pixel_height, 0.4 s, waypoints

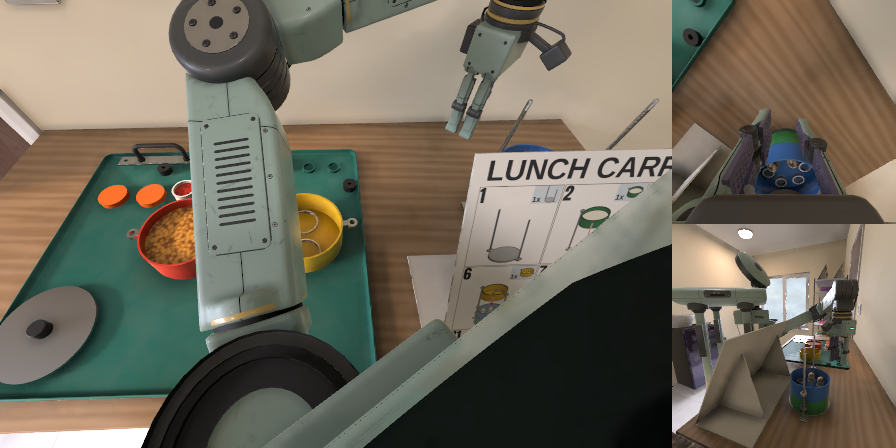R 227 303 435, 0 100 0, 67 0 74, 33. Base. Head -33 55. Camera 437, 0 82 57, 100 0 0

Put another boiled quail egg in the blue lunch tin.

R377128110500500501500 B500500500
